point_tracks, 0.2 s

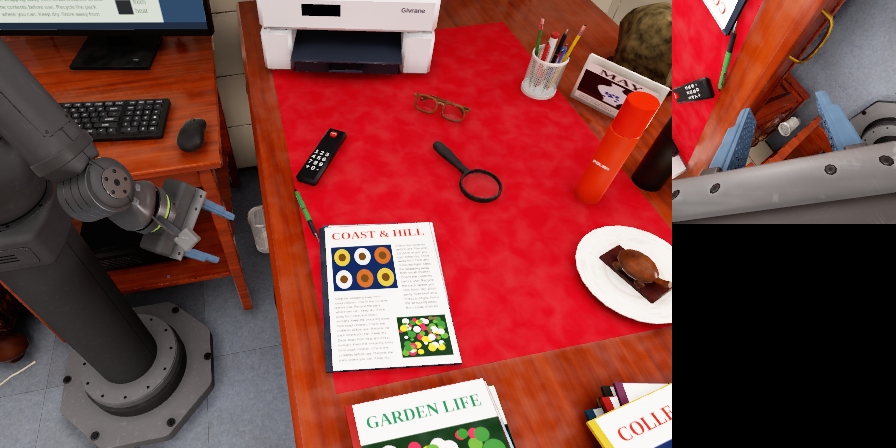R -197 20 796, 49 29 82, -31 94 -14, 65. Camera 838, -1 -62 -78
0: (159.9, 213.4, 0.698)
1: (225.8, 211.3, 0.802)
2: (208.0, 259.3, 0.790)

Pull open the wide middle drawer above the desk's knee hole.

0: (164.5, 233.9, 0.714)
1: (232.0, 225.8, 0.813)
2: (212.3, 271.6, 0.812)
